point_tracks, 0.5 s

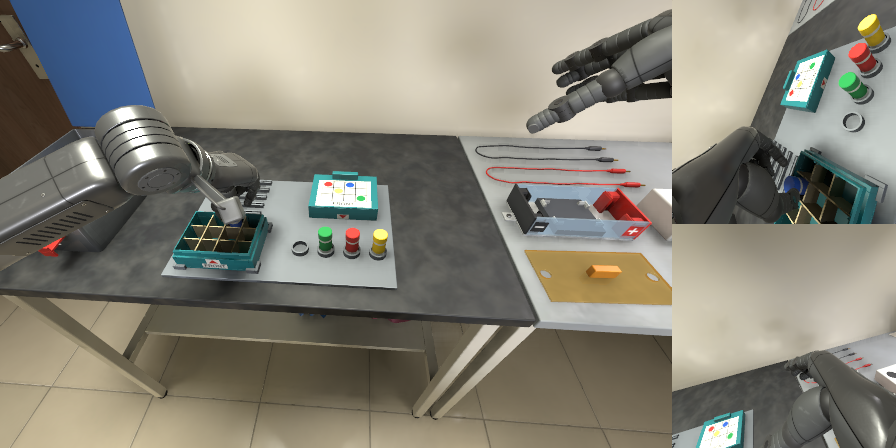R 228 -136 308, -55 12 83, 58 -66 47, 96, tips 15 -12 123, 21 106 124, 4 106 125, -13 107 122, -28 104 102. L -175 -28 526, -23 53 82, -56 62 -56, 18, tips 15 -23 124, 15 -71 125, 6 -43 73, -10 -40 63, -22 -39 56. Camera 436, 0 -70 -71
0: (752.0, 10.3, 0.209)
1: (540.3, 120.2, 0.281)
2: (565.9, 69.1, 0.336)
3: (0.015, -0.012, 0.123)
4: (0.021, 0.106, 0.124)
5: (0.004, 0.106, 0.125)
6: (-0.013, 0.107, 0.122)
7: (-0.028, 0.104, 0.102)
10: (233.3, 159.8, 0.429)
11: (228.6, 214.0, 0.516)
12: (244.7, 201.3, 0.537)
13: (0.015, -0.023, 0.124)
14: (0.015, -0.071, 0.125)
15: (0.006, -0.043, 0.073)
16: (-0.010, -0.040, 0.063)
17: (-0.022, -0.039, 0.056)

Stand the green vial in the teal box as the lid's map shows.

0: (751.9, 10.7, 0.209)
1: (540.7, 120.3, 0.281)
2: (566.1, 69.4, 0.336)
10: (308.4, 173.3, 0.402)
11: (292.7, 223.0, 0.497)
12: (311.7, 212.7, 0.513)
14: (0.015, -0.070, 0.125)
15: (0.006, -0.043, 0.074)
16: (-0.010, -0.040, 0.066)
17: (-0.021, -0.039, 0.059)
